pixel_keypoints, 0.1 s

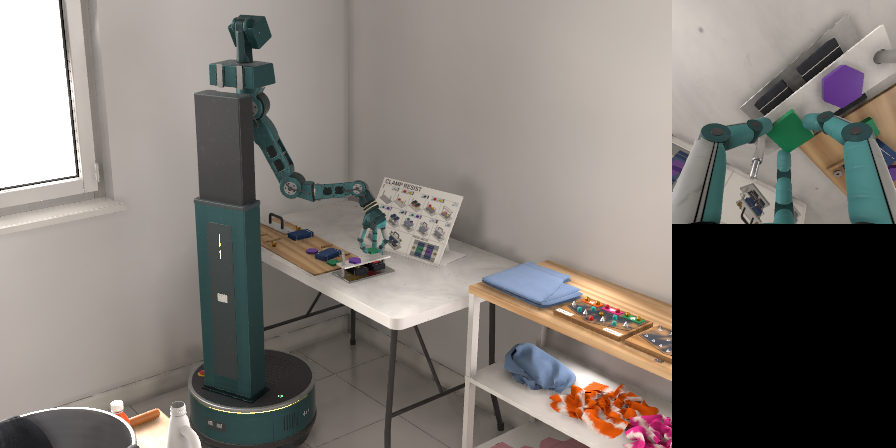R 149 96 3440, 0 95 32, -82 -18 54, 45, tips 0 -25 151, 29 17 152, -30 17 152. Base. Camera 1288, 0 -95 -32

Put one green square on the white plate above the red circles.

R537498502542542503531540501t500506498i488494496m512494496 B500500500
